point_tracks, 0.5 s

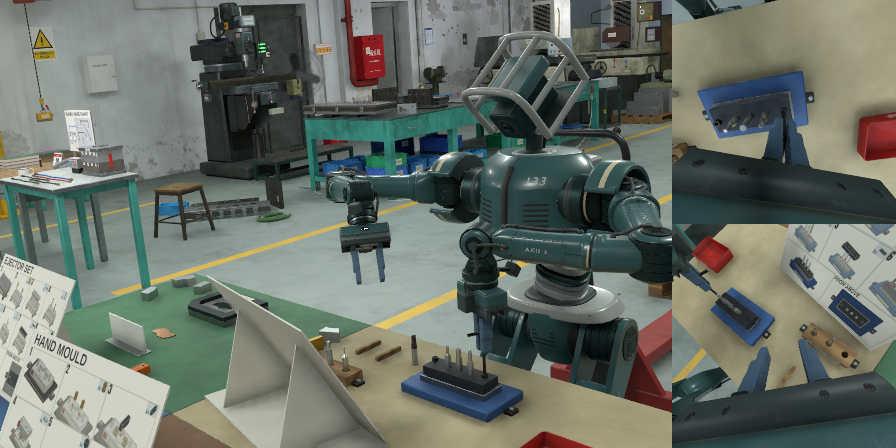R 76 117 1634, 11 90 -42, -99 10 -3, 40. L 286 233 1428, 9 97 23, 34 19 -92, 5. Base. Camera 703, -9 -97 -23
0: (362.7, 227.0, 1.685)
1: (382.9, 274.6, 1.635)
2: (355.7, 277.5, 1.634)
10: (480.2, 284.6, 1.400)
11: (486.4, 345.8, 1.416)
12: (479.6, 341.4, 1.440)
base: (0.000, 0.000, 0.000)

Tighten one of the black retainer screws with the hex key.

0: (362.7, 226.9, 1.685)
1: (382.8, 274.5, 1.635)
2: (355.7, 277.4, 1.633)
10: (480.2, 281.1, 1.398)
11: (483.6, 342.3, 1.416)
12: (482.3, 338.3, 1.436)
